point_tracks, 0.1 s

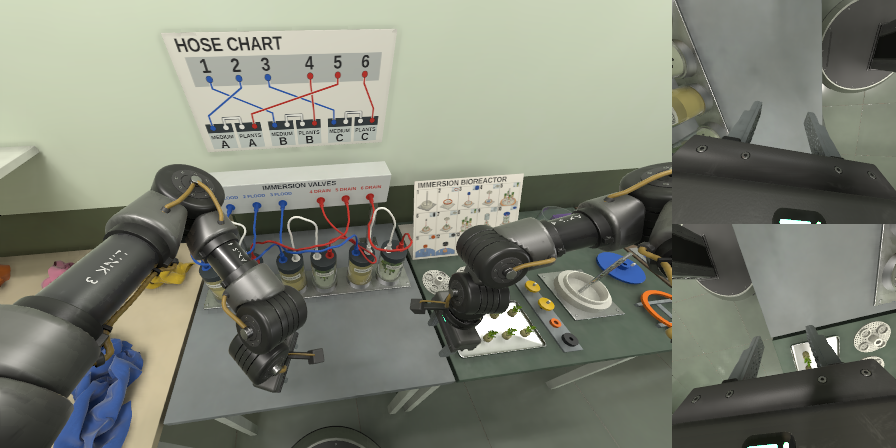R 242 266 585, -3 70 71, -10 -71 69, 60. L -112 322 581, 6 55 83, -25 82 -52, 60. Base. Head 0 45. Camera 782, 0 -71 -70
0: (457.2, 313.5, 0.500)
1: (444.8, 354.1, 0.558)
2: (431.6, 319.3, 0.613)
10: (273.1, 355.1, 0.481)
11: (280.7, 380.4, 0.560)
12: (292.7, 342.4, 0.602)
base: (0.000, 0.000, 0.000)
head: (-0.001, 0.782)

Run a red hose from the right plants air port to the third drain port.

0: (455.7, 316.6, 0.496)
1: (445.5, 357.9, 0.552)
2: (431.3, 322.7, 0.608)
10: (272.0, 361.6, 0.485)
11: (279.4, 387.1, 0.562)
12: (290.5, 348.6, 0.606)
